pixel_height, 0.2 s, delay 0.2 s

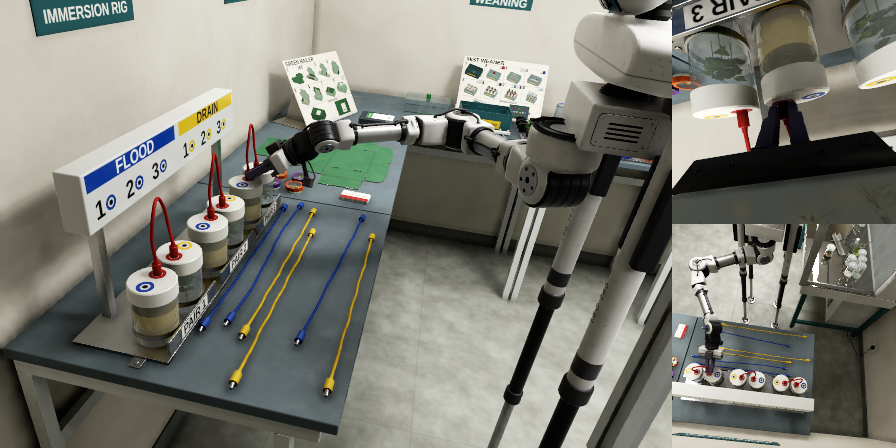R -175 518 1188, -80 58 18, -22 0 -97, 14. Camera 668, 4 48 88, 100 -8 0

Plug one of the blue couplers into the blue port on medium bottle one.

R255170157499500501513
